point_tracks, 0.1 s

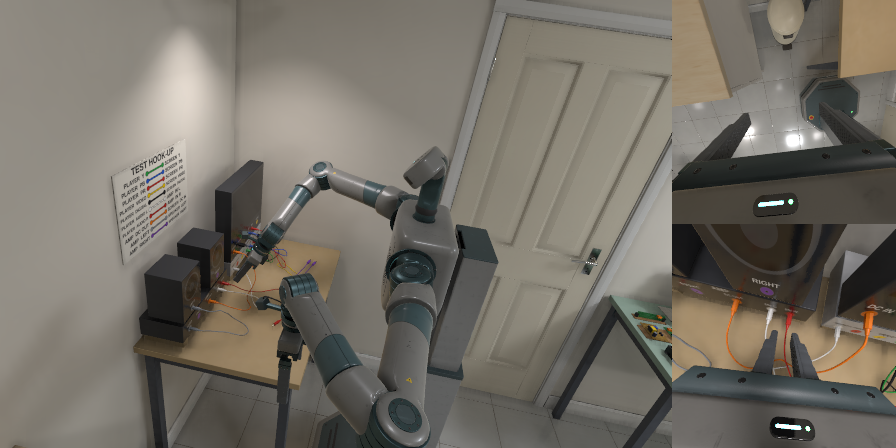R -401 216 1668, -61 68 40, 7 -46 89, 24. L -113 373 1002, -13 88 46, 16 -44 88, 128. Base. Camera 1918, 13 -88 -46
0: (252.7, 256.7, 1.620)
1: (235.8, 278.8, 1.649)
2: (238.8, 272.6, 1.688)
10: (292.9, 337.7, 0.947)
11: (296.3, 352.4, 1.068)
12: (280.7, 398.8, 0.937)
base: (0.000, 0.000, 0.000)

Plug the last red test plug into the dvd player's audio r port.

0: (268.3, 259.9, 1.618)
1: (251.9, 284.4, 1.633)
2: (251.7, 277.9, 1.671)
10: (292.9, 337.6, 0.947)
11: (296.3, 352.4, 1.068)
12: (280.7, 398.7, 0.937)
